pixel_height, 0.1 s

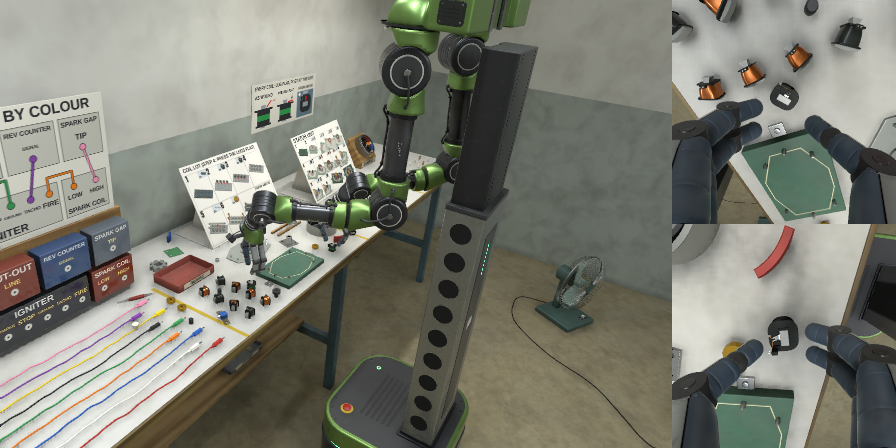R 66 868 1619, 0 100 0, 94 0 -33, 37, tips 0 -27 145, 12 27 147, -12 27 147. L -186 828 1337, 1 100 -1, -56 1 83, 37, tips 0 27 145, 12 -27 147, -12 -27 147. Base. Camera 914, 4 45 89, 100 -9 0

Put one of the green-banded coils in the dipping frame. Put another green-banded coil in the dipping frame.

R332243026500500500501t500499500i500500500m500500500 L251263087501568500501t500500500i500499500m500500500
